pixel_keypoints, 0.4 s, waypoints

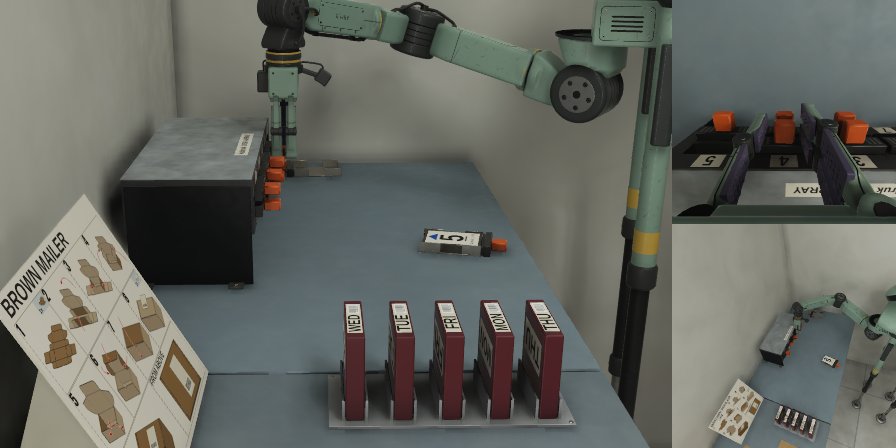R -95 -145 1684, -1 95 32, 2 32 -95, 39. Base. Camera 549, 0 -95 -32

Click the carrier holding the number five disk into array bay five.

R532299479530392479530404479 B500500500
